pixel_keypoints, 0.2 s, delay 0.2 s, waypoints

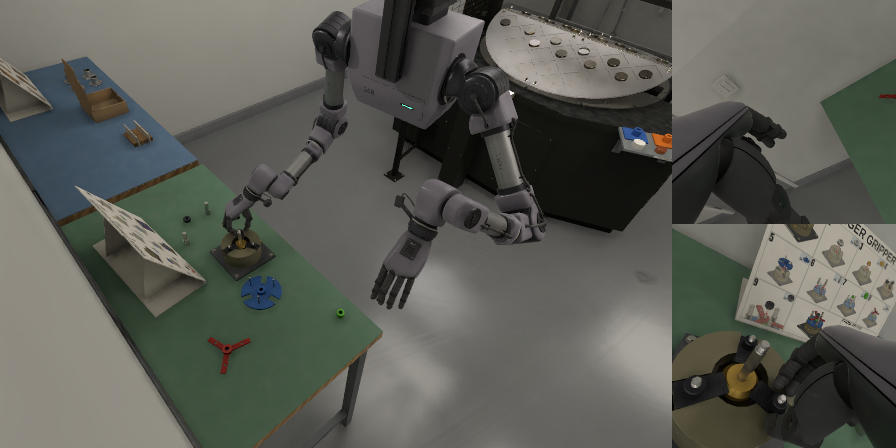R -345 20 1486, -5 74 67, -92 22 -32, 27, tips 15 25 124, 22 66 125, 5 67 125, -11 40 63, -27 39 55. L 130 132 966, -5 69 72, 61 -56 57, 96, tips 15 12 123, 26 -105 124, 5 -106 125, -16 -106 122, -40 -102 103. Base. Camera 1193, 5 -69 -72

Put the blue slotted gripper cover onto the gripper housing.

R399453474407492474397495477t500502500i500500500m500500500r500500502l500499504 L563534500 B500499500
